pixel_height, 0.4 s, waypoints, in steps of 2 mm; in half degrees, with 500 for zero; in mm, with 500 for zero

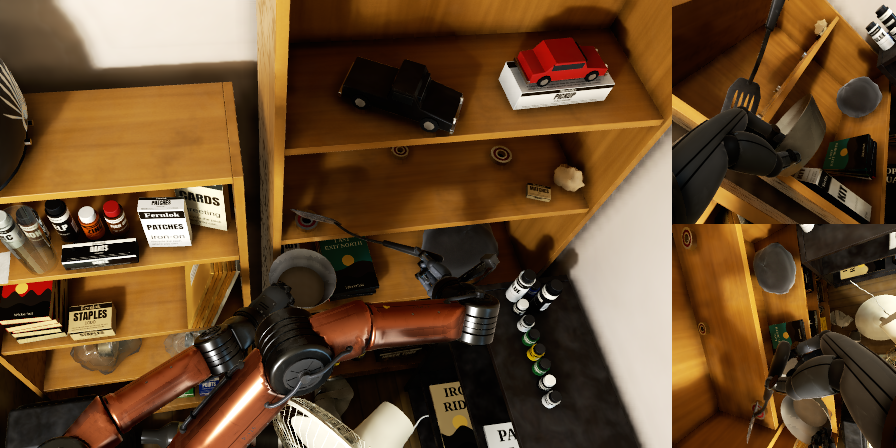R 253 974 543, -51 12 85, 35 93 8, 2, tips 13 32 105, 19 62 108, 5 31 74, -9 36 47. L 9 1143 506, 29 87 39, -49 49 -72, 0, tips 13 -34 104, 18 -44 106, 3 -43 105, -10 -47 101. Camera 2214, 8 85 52, 100 -10 0

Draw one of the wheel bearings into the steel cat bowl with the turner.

R416241615507493496498t503520492i498481497m500500501r500500501 L291297535499495500501t503469482i498521489m501507496r500503499
